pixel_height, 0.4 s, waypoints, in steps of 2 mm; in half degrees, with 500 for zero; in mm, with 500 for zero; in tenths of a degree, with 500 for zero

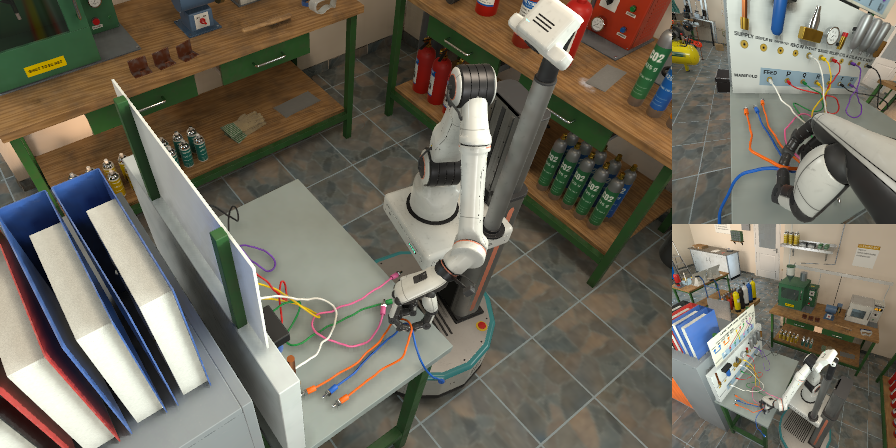R 226 1347 742, -2 93 -37, -100 -1 4, 0, tips 25 54 154, 29 75 157, 9 64 89, -15 61 79, -31 59 72. Base. Camera 1409, 1 77 64, 100 -1 0

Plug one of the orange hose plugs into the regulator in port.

R412333009501500500501t501509496i499491495m500499500r500500500l501500501 B500500500
